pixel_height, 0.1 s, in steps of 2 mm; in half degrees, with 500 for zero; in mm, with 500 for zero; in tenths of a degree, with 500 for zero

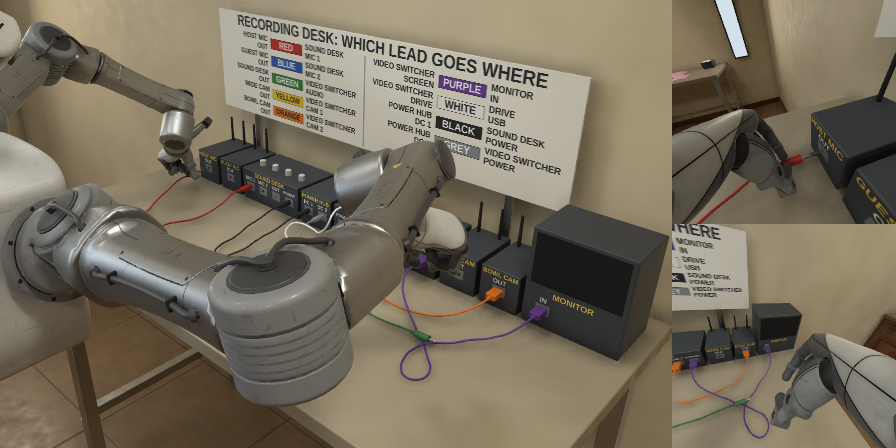R 138 517 880, -6 91 42, 99 0 12, 10, tips 17 32 122, 18 69 124, 7 47 80, -11 43 71. L -392 714 1686, 29 90 32, 75 0 -66, 0, tips 18 -39 122, 19 -62 124, 7 -48 67, -12 -47 60. Base. Camera 1609, 0 45 89, 100 0 0

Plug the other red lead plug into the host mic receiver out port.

R426263546500500500499t500500500m500500500r500500500 L192174448501500500500t503491497i502509496m500500500r500500500 B500500500
